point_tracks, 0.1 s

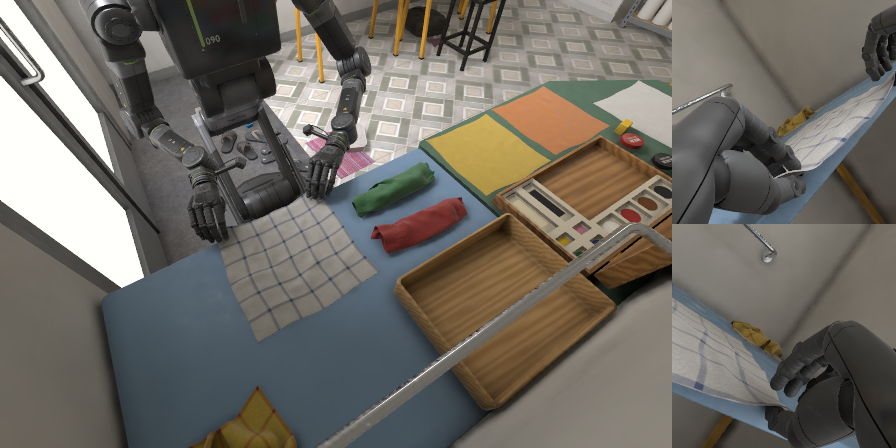R -272 27 781, 27 96 11, 20 6 -98, 13, tips 15 34 123, 21 60 125, 4 62 125, -12 58 122, -27 61 109. L -63 -82 853, -25 96 12, 24 -6 97, 2, tips 18 -36 126, 21 -53 126, 4 -53 125, -13 -52 122, -28 -54 109. Base. Camera 663, -2 -57 -82
0: (207.1, 186.1, 0.767)
1: (223.7, 233.4, 0.797)
2: (221.8, 234.6, 0.765)
3: (0.015, 0.034, 0.123)
4: (0.021, 0.060, 0.125)
5: (0.004, 0.062, 0.125)
6: (-0.012, 0.058, 0.122)
7: (-0.027, 0.061, 0.109)
10: (322.3, 147.2, 0.838)
11: (312.5, 192.2, 0.864)
12: (310.0, 191.9, 0.842)
13: (0.018, -0.036, 0.126)
14: (0.021, -0.053, 0.126)
15: (0.004, -0.053, 0.125)
16: (-0.013, -0.052, 0.122)
17: (-0.028, -0.054, 0.109)
base: (0.000, 0.000, 0.000)

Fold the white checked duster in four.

0: (207.2, 186.0, 0.768)
1: (223.7, 233.4, 0.795)
2: (222.0, 234.5, 0.767)
3: (0.016, 0.037, 0.123)
4: (0.021, 0.059, 0.125)
5: (0.004, 0.061, 0.125)
7: (-0.027, 0.060, 0.109)
10: (322.6, 147.3, 0.838)
11: (312.8, 192.2, 0.862)
12: (310.4, 192.0, 0.842)
13: (0.015, -0.046, 0.125)
14: (0.021, -0.047, 0.125)
15: (0.004, -0.048, 0.125)
16: (-0.013, -0.048, 0.122)
17: (-0.027, -0.049, 0.109)
